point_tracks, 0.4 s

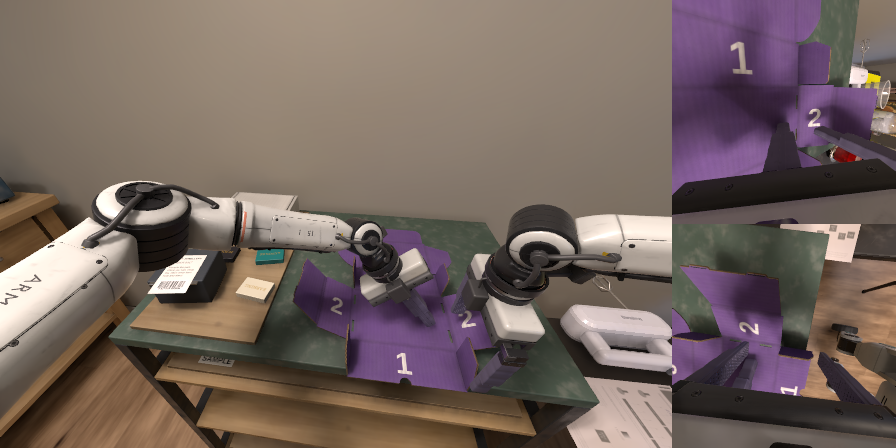R 240 215 455, 1 77 63, -13 63 -77, 128. L 197 203 539, 60 70 39, 80 -51 -31, 0. Base. Camera 1374, 0 -82 -57
0: (492.7, 304.1, 0.379)
1: (457.1, 305.6, 0.512)
2: (480.2, 387.9, 0.398)
10: (398.8, 283.5, 0.492)
11: (430.8, 315.4, 0.536)
12: (422.3, 319.1, 0.542)
base: (0.000, 0.000, 0.000)

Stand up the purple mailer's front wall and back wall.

0: (488.4, 302.4, 0.392)
1: (454.5, 302.0, 0.526)
2: (475.0, 381.4, 0.416)
10: (396.7, 292.8, 0.508)
11: (428.0, 322.9, 0.552)
12: (419.8, 326.4, 0.558)
